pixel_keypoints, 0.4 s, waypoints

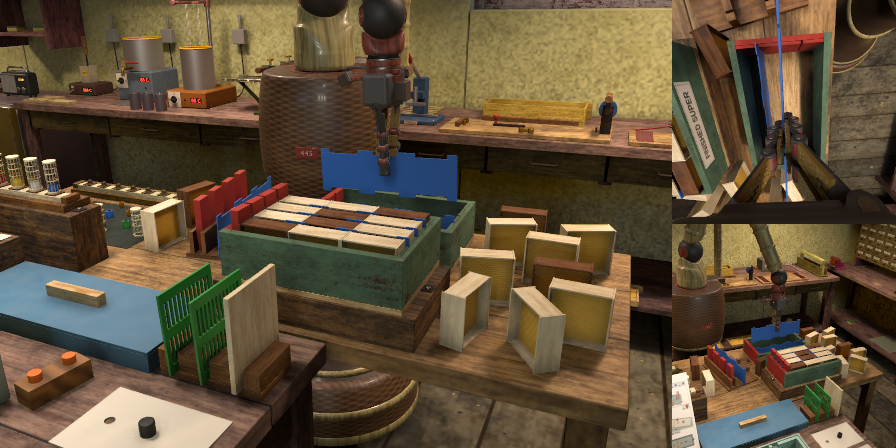R 97 -112 1174, 5 94 34, 45 -33 83, 1. Base. Camera 1211, -2 -94 -35

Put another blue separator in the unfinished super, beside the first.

R550327502551421504554418500
